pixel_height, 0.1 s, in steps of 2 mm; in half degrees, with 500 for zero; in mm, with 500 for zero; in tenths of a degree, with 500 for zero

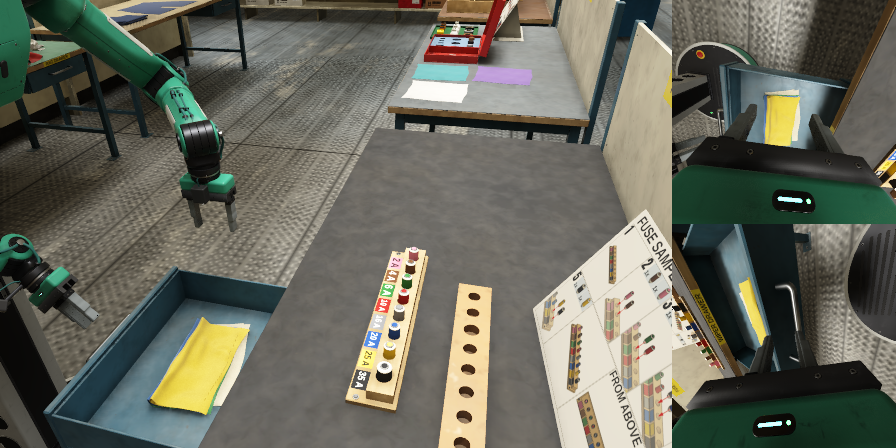R -571 770 837, 66 73 -18, -70 69 20, 32. L -295 623 990, 2 100 -1, 96 -2 -28, 78. Base. Camera 1555, -1 54 84, 100 3 0

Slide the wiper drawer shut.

R088322384499500496500 L217215472501500501502 B500500500
